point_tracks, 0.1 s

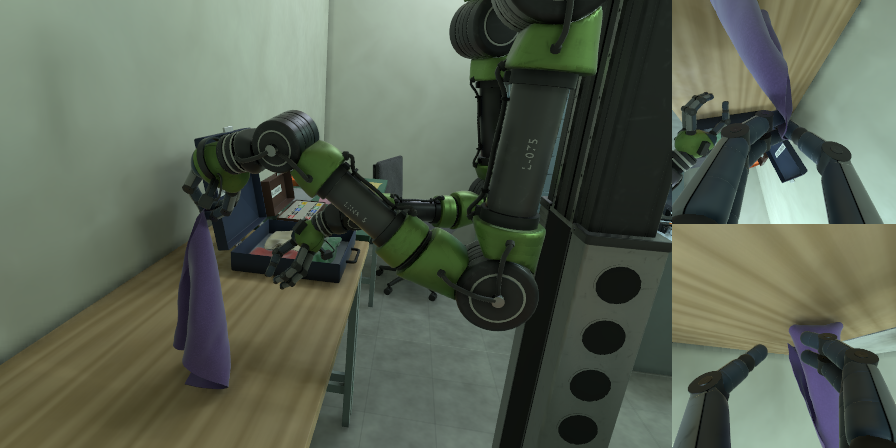R -134 117 951, -62 76 -19, 58 28 -77, 36, tips 0 -27 145, 12 26 147, -12 26 147. L -225 -28 732, -42 53 74, -88 -43 -20, 0, tips 0 3 145, 12 -3 147, -12 -3 146. Base. Camera 1356, 5 -95 -31
0: (309.1, 233.9, 0.974)
1: (270.0, 270.1, 0.972)
2: (281.6, 279.3, 0.930)
3: (0.000, -0.027, 0.145)
4: (0.012, 0.026, 0.147)
5: (-0.012, 0.026, 0.147)
10: (221.1, 163.5, 0.643)
11: (200.3, 204.3, 0.730)
12: (211.1, 209.4, 0.734)
13: (0.000, 0.003, 0.145)
14: (0.012, -0.003, 0.147)
15: (-0.012, -0.003, 0.146)
base: (0.000, 0.000, 0.000)

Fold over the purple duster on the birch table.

0: (302.4, 230.4, 0.985)
1: (264.8, 267.7, 0.978)
2: (278.0, 276.4, 0.938)
3: (0.000, -0.027, 0.146)
10: (234.3, 160.9, 0.642)
11: (213.4, 201.6, 0.731)
12: (224.0, 206.9, 0.734)
13: (0.000, -0.027, 0.124)
14: (0.012, 0.024, 0.131)
15: (-0.012, 0.019, 0.133)
